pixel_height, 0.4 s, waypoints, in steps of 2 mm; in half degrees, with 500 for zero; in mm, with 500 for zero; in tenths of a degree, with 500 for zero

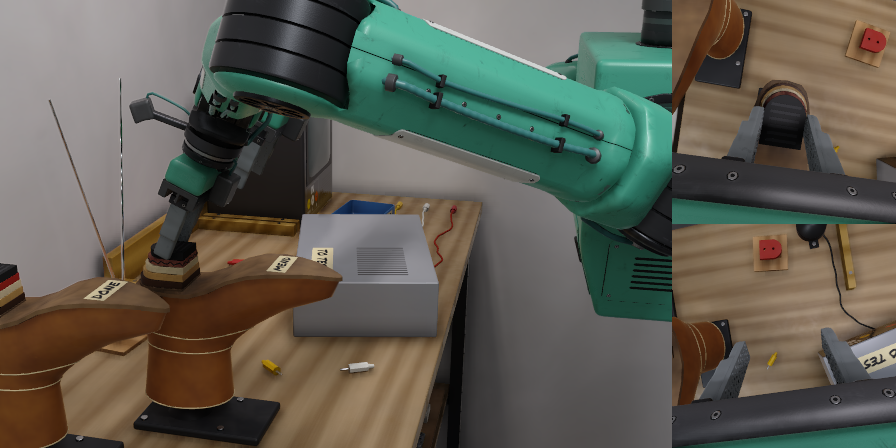R -126 306 1189, -42 90 11, 24 0 97, 71. L -202 345 994, -40 91 10, 23 0 97, 40. Base. Camera 1391, 0 31 95, 100 0 0

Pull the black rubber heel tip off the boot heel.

R248170543 L172227532500500500490 B500500500
